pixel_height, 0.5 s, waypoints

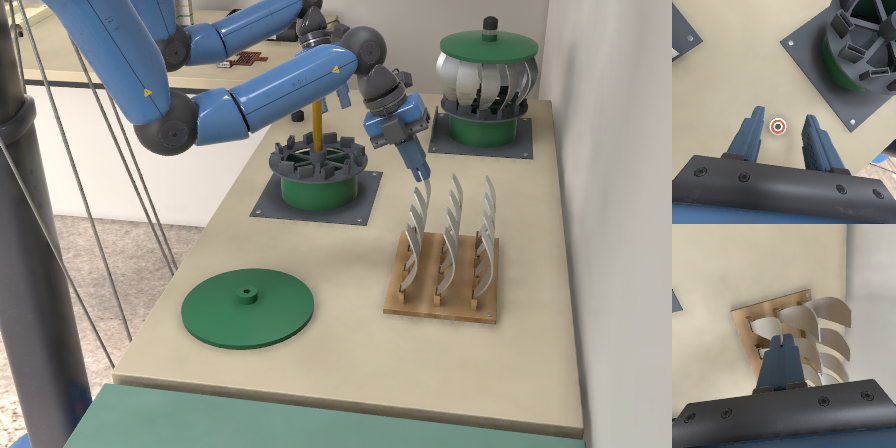R 132 608 1232, 43 90 -8, 88 -44 -16, 1. L -14 648 1632, 26 86 -43, -85 -1 -52, 46. Base. Camera 750, -1 50 87, 100 1 0

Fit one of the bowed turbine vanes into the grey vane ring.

R395125203500500500499 L332104102500500499500 B500500500
